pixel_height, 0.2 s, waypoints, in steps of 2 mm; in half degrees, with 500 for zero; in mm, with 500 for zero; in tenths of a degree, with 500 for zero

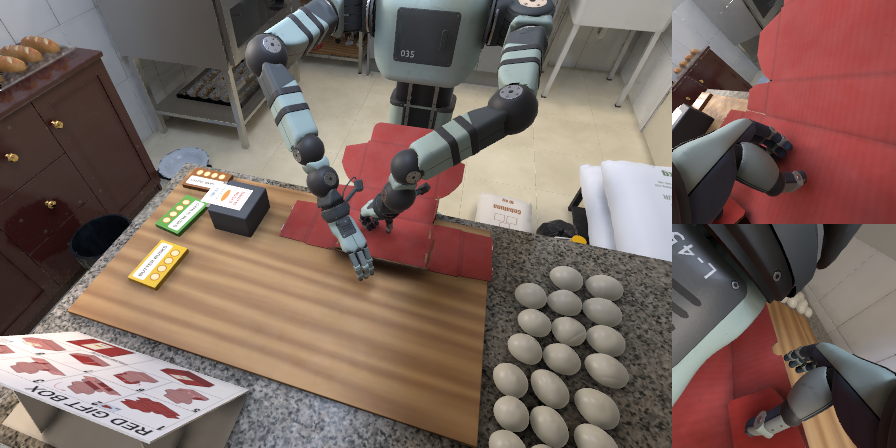R 35 710 527, 12 99 -4, 46 -9 -88, 81, tips 15 -9 103, 18 89 104, 3 90 105, -11 90 102. L 100 732 645, 23 97 -1, 68 -16 -71, 30, tips 13 -18 104, 18 -61 106, 4 -60 105, -11 -62 103. Base. Camera 1514, -2 75 67, 100 2 0

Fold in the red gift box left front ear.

R357258401500500500500t499503501m500500500 L380227386500500498507t500500500i500500500m497485504r499492502
